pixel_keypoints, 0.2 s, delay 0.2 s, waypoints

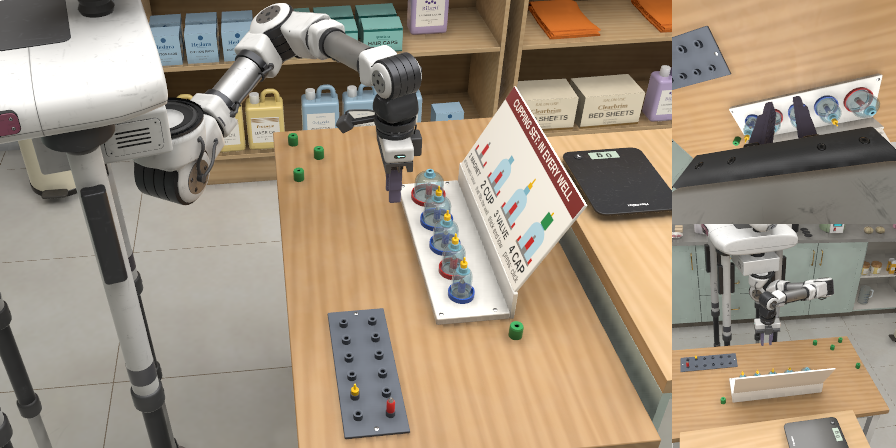R 102 -60 1419, 2 79 61, -9 -61 79, 26. Base. Camera 991, -2 -79 -61

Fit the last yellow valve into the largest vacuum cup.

R528399446530501448526477449 B500500500
